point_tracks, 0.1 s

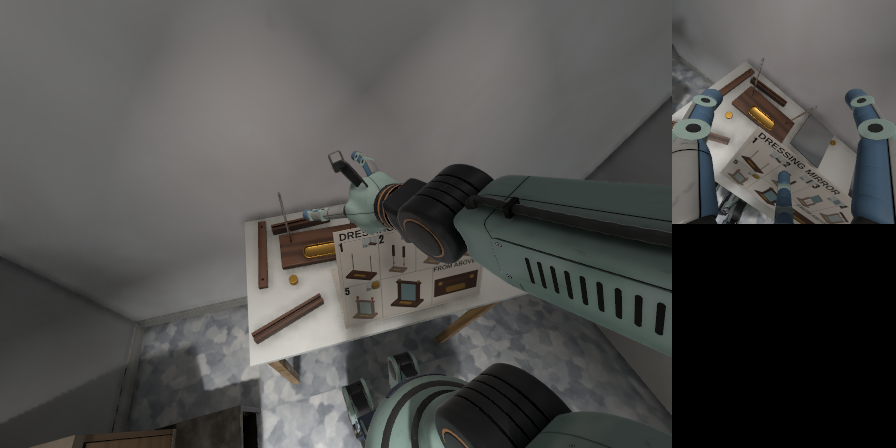R 24 -46 486, -35 -14 93, 89 -36 28, 142, tips 0 -82 147, 71 41 147, -71 41 147. Base. Camera 759, 0 -60 -80
0: (379.8, 203.2, 0.375)
1: (308.2, 213.5, 0.463)
2: (383.4, 184.9, 0.508)
3: (0.000, -0.082, 0.147)
4: (0.071, 0.041, 0.147)
5: (-0.071, 0.041, 0.147)
base: (0.000, 0.000, 0.000)

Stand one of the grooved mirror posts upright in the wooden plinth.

0: (379.5, 203.1, 0.375)
1: (308.0, 213.6, 0.463)
2: (383.1, 184.9, 0.508)
base: (0.045, -0.022, -0.003)
